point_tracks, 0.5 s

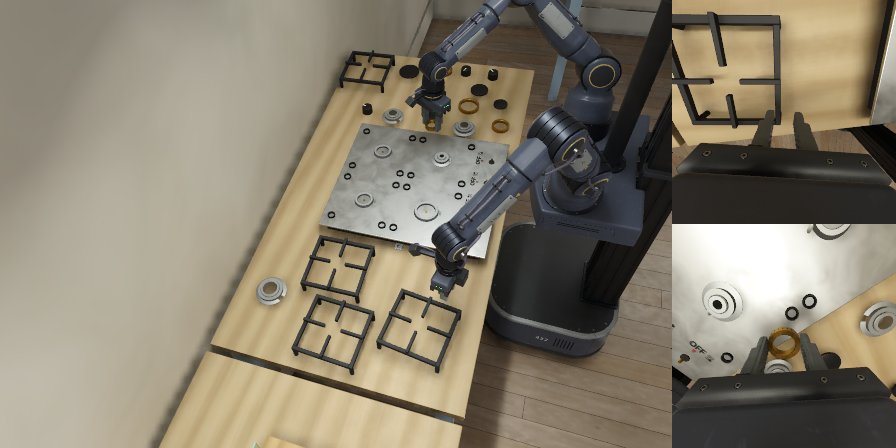R 308 -323 1766, 12 59 80, -65 -56 51, 43. L 285 171 1403, 12 59 80, 52 -72 45, 26. Base. Camera 2180, -12 -59 -80
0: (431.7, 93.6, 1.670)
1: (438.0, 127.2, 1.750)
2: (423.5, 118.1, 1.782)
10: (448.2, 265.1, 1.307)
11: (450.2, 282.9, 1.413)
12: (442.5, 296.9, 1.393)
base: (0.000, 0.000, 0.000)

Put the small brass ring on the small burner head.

0: (441.5, 117.3, 1.619)
1: (445.8, 149.7, 1.703)
2: (434.4, 142.2, 1.727)
10: (444.7, 276.4, 1.302)
11: (445.8, 293.1, 1.409)
12: (439.6, 308.0, 1.387)
